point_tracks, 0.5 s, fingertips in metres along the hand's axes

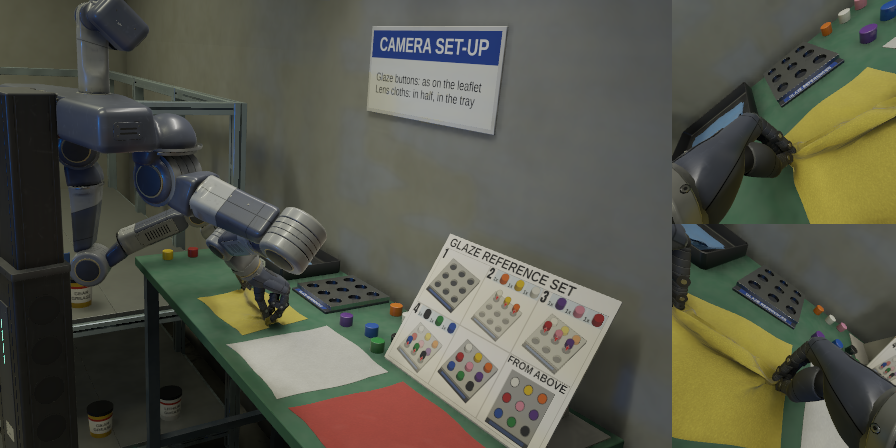R -157 214 1500, -7 94 33, 88 -10 46, 0, tips 13 40 125, 24 48 125, 6 51 124, -10 42 56, -22 42 51. L -238 161 1680, 0 98 20, -88 10 -46, 0, tips 17 -45 123, 26 -51 126, 6 -46 125, -10 -43 56, -22 -42 51. Base. Camera 627, 6 -96 -26
0: (270.5, 267.0, 1.460)
1: (264.4, 314.5, 1.496)
2: (272.3, 313.1, 1.505)
3 thumb: (0.013, 0.040, 0.125)
4 index: (0.024, 0.048, 0.125)
5 middle: (0.006, 0.051, 0.124)
6 ring: (-0.010, 0.042, 0.056)
7 little: (-0.022, 0.042, 0.051)
10: (243.3, 240.0, 1.655)
11: (241.0, 284.9, 1.675)
12: (248.2, 283.8, 1.684)
13 thumb: (0.017, -0.045, 0.123)
14 index: (0.026, -0.051, 0.126)
15 middle: (0.006, -0.046, 0.125)
16 ring: (-0.010, -0.043, 0.056)
17 little: (-0.022, -0.042, 0.051)
base: (0.000, 0.000, 0.000)

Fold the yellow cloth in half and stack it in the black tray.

0: (270.9, 271.2, 1.463)
1: (264.7, 318.5, 1.498)
2: (272.6, 317.1, 1.507)
3 thumb: (0.015, 0.033, 0.125)
4 index: (0.024, 0.061, 0.126)
5 middle: (0.006, 0.062, 0.125)
6 ring: (-0.010, 0.040, 0.065)
7 little: (-0.021, 0.038, 0.057)
10: (244.3, 242.9, 1.660)
11: (242.1, 287.7, 1.680)
12: (249.2, 286.5, 1.689)
13 thumb: (0.015, -0.034, 0.124)
14 index: (0.024, -0.060, 0.126)
15 middle: (0.006, -0.061, 0.126)
16 ring: (-0.010, -0.039, 0.063)
17 little: (-0.021, -0.038, 0.057)
